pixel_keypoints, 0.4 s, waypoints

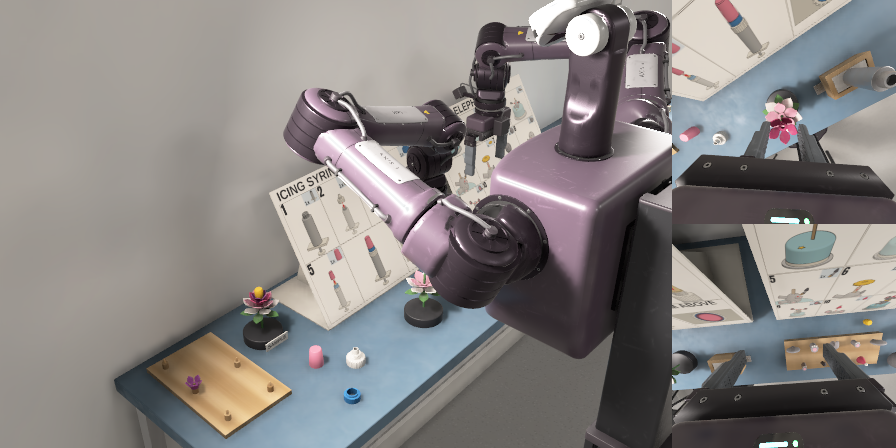R 343 -144 1676, 3 87 50, 70 -38 61, 110. L 178 61 1432, 4 87 50, 98 -12 14, 39. Base. Camera 922, -3 -87 -50

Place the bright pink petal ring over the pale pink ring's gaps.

R651332500 L590469502602546501575551502 B500500500
